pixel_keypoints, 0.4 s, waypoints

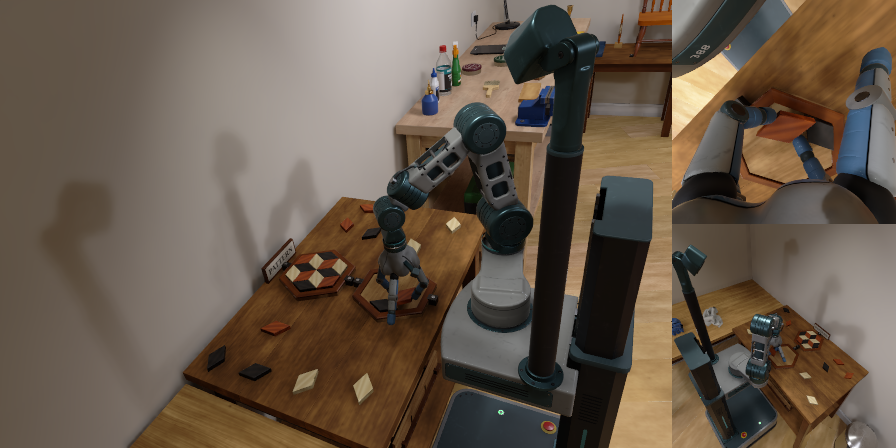R 189 189 1330, 22 83 52, -89 -4 45, 39, tips 0 -27 157, 118 0 143, 0 31 158, -118 0 143. Base. Camera 968, -16 -83 -54

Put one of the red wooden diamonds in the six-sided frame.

R565552508580604508564601506t500503499i500500500m500495498r500500500 B500500500
